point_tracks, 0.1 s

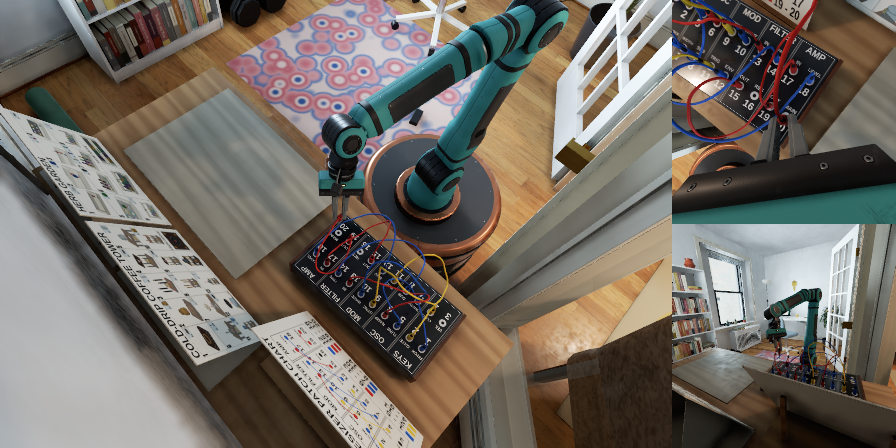R 9 -26 1079, -4 78 63, -100 1 -8, 12. Base. Camera 1113, 6 -44 -89
0: (340.7, 173.9, 1.004)
1: (344.6, 212.9, 1.081)
2: (332.4, 213.0, 1.078)
base: (0.000, 0.000, 0.000)

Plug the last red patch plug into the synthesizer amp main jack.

0: (339.3, 179.6, 1.028)
1: (341.6, 217.3, 1.104)
2: (334.0, 217.4, 1.102)
